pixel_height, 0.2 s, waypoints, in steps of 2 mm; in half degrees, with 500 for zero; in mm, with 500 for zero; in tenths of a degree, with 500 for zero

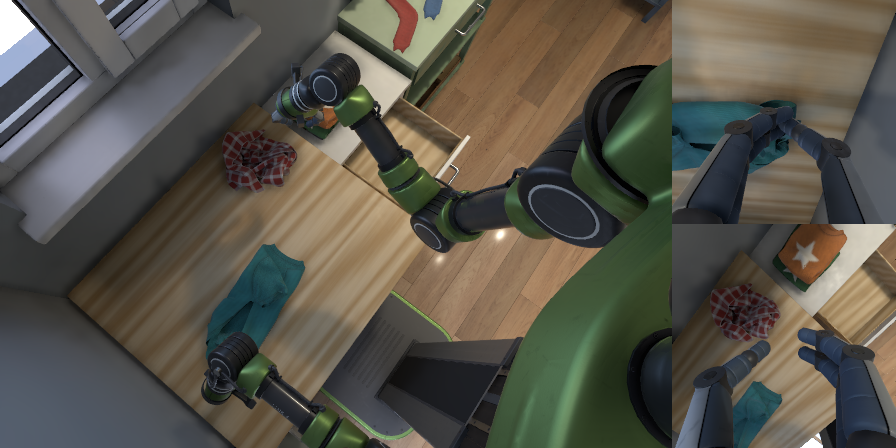R -62 865 512, -4 97 25, 99 0 17, 30, tips 0 -24 146, 12 23 147, -12 23 147. L -217 1077 -76, 0 100 0, -60 0 -80, 0, tips 0 3 145, 12 1 146, -12 -5 148. Base. Camera 1918, 3 96 28, 100 -3 0

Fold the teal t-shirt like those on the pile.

R298119526500500500499t500500500i500501499m500500500 L235383412501503501500t500476484i500519489m500523487 B500500500
